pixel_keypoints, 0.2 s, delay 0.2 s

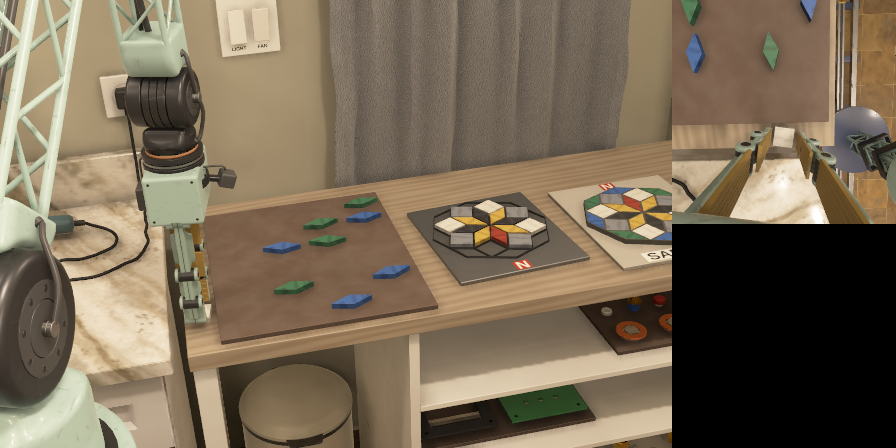R -222 118 1398, 6 88 48, 4 48 -88, 49. Camera 792, -6 -88 -48

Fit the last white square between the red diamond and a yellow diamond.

R350514501362595501358630501
